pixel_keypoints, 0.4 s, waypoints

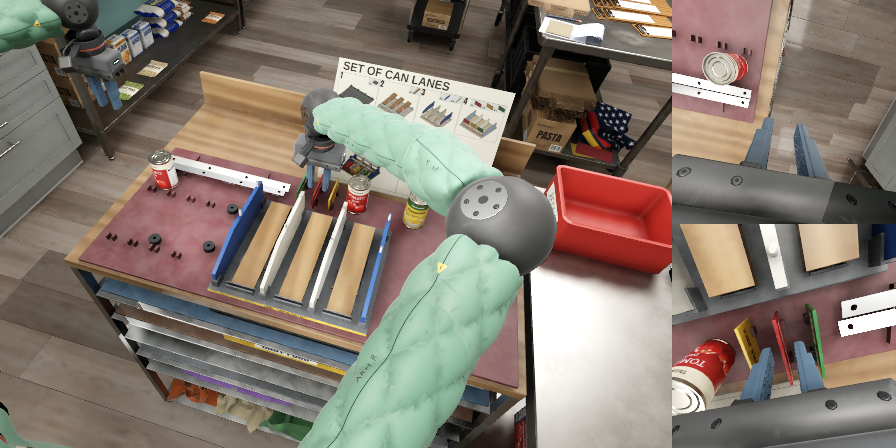R -43 -98 1014, -7 66 75, -96 -26 13, 26. L -513 -277 942, -7 66 75, -96 -25 13, 26. Camera 756, 7 -66 -75

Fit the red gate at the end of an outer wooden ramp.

R484389512490449511473442511 L255240499
